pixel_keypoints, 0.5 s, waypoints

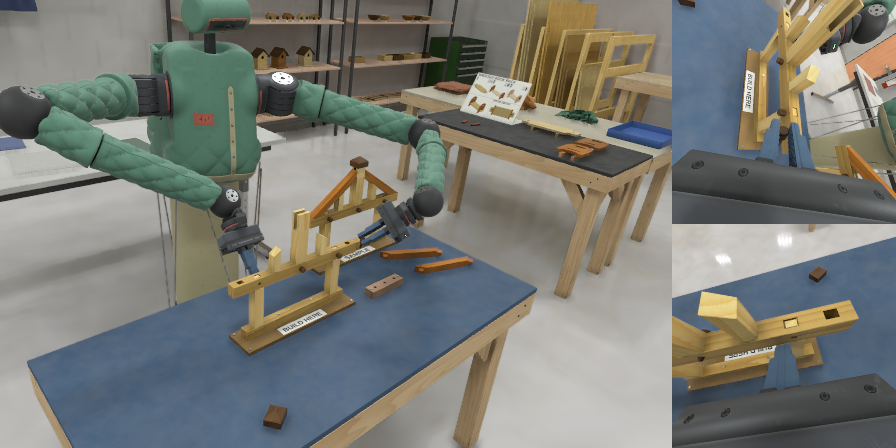R -216 129 1362, 40 91 -12, -74 24 -63, 0. L 80 42 1469, -86 50 12, -39 -78 48, 13. Base. Camera 1651, 8 -90 -44

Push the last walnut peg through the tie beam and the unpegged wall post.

R401510500 L534482400494513405498523417 B500500500
